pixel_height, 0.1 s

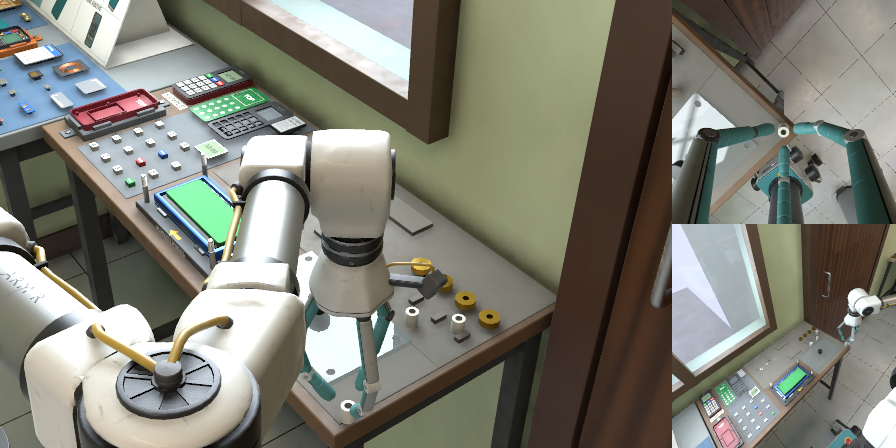R 19 740 695, 0 100 0, -63 0 -78, 29, tips 0 -21 199, 18 11 199, -18 11 199. Base. Camera 782, 0 59 81, 100 -1 0

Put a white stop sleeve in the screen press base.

R349396036500500500501t500500500i500500500m500500500 B500500500
